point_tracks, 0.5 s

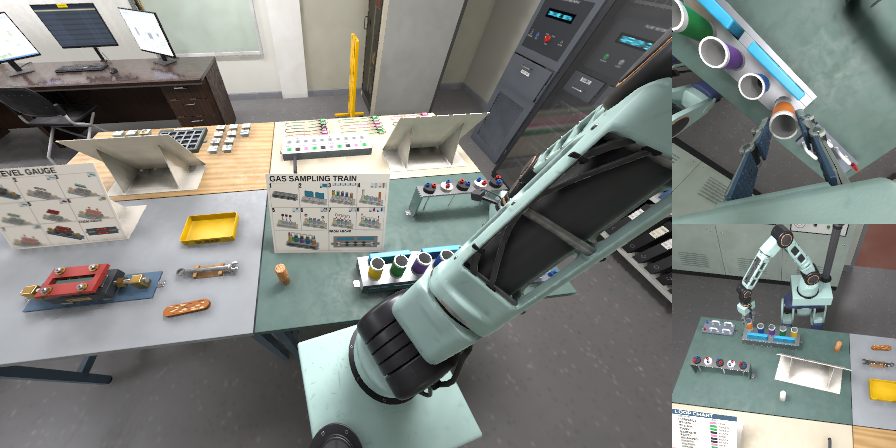R 427 68 677, 0 62 79, 41 -72 56, 43. Base. Head -16 52. Camera 754, 0 -62 -79
0: (499.4, 220.7, 0.583)
1: (475.7, 253.8, 0.659)
2: (476.9, 237.7, 0.695)
base: (0.000, 0.000, 0.000)
head: (-0.280, 0.906)

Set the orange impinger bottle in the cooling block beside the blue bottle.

0: (495.1, 225.4, 0.598)
1: (472.6, 255.2, 0.679)
2: (473.6, 243.1, 0.706)
head: (-0.280, 0.905)
